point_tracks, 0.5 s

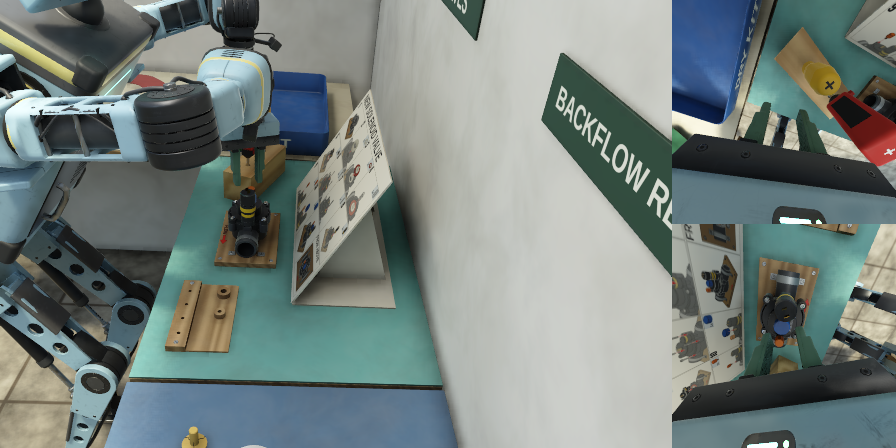R -172 -92 1138, -7 84 54, -91 17 -38, 33. L -227 -287 1374, -8 84 54, 22 54 -81, 37. Base. Camera 703, 8 -84 -54
0: (246.2, 118.6, 1.073)
1: (259.7, 174.2, 1.148)
2: (233.6, 177.8, 1.128)
10: (238.3, 50.7, 1.309)
11: (239.8, 106.0, 1.351)
12: (237.8, 97.0, 1.397)
base: (0.000, 0.000, 0.000)

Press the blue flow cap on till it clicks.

0: (213.9, 115.9, 1.015)
1: (228.8, 172.9, 1.095)
2: (203.7, 180.1, 1.066)
10: (238.2, 50.6, 1.309)
11: (239.7, 106.0, 1.351)
12: (237.7, 96.9, 1.397)
